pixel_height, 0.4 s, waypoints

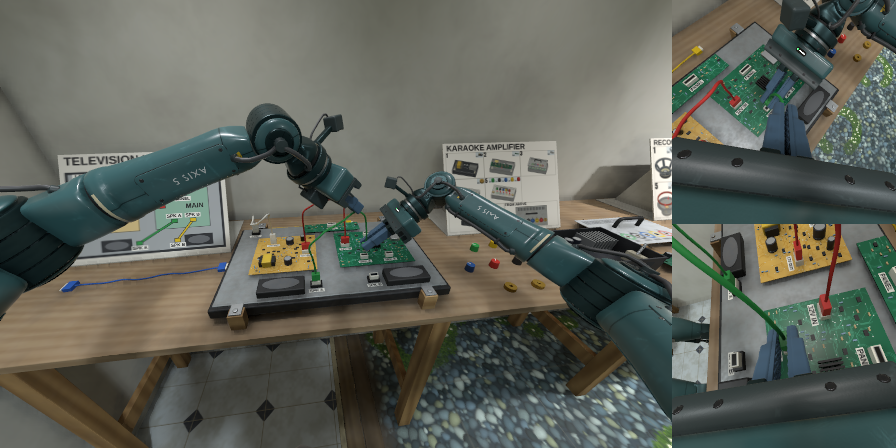R 76 320 450, -76 64 -10, -12 0 99, 9. L 37 194 400, 57 71 42, 60 -1 -80, 2. Base. Camera 412, 0 51 86, 100 0 0

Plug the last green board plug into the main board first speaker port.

R365245084500500500491 L353207211500500500498 B500500500
